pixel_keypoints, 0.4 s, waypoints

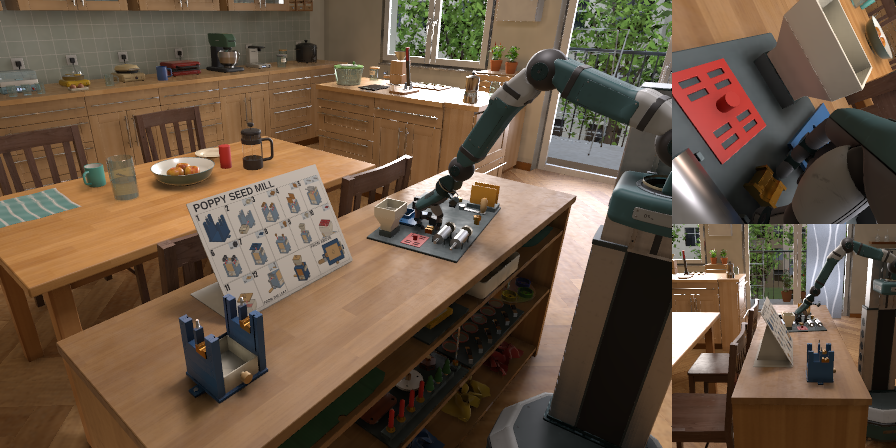R 307 8 1546, 20 82 53, -90 -6 44, 21, tips 15 22 124, 15 71 125, 7 44 74. Base. Camera 1474, 1 -91 -42

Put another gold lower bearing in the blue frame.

R588456501597504502588502499t500508500i500494500m500499500 B500500500
